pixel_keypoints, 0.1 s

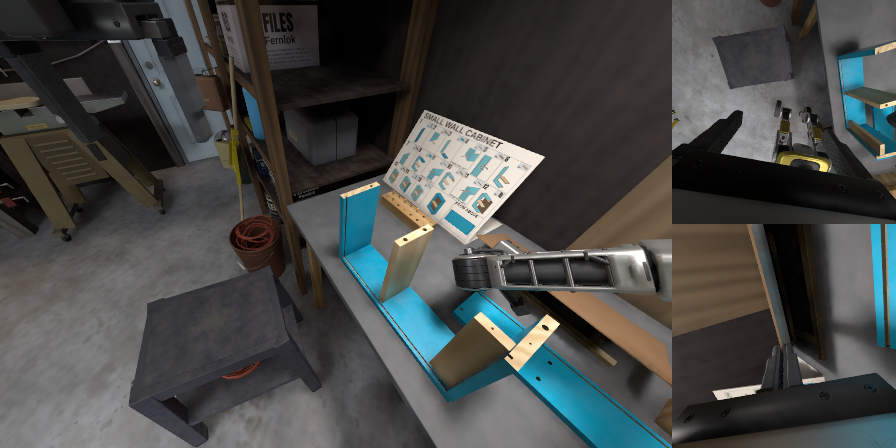R 421 92 540, 80 2 59, -38 78 49, 2. L -201 -100 233, 0 71 70, 100 0 0, 110. Base. Head 0 44. Camera 542, 0 -72 -70

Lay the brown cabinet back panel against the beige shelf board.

R658557486678548495673555488 L198112500 B500500500
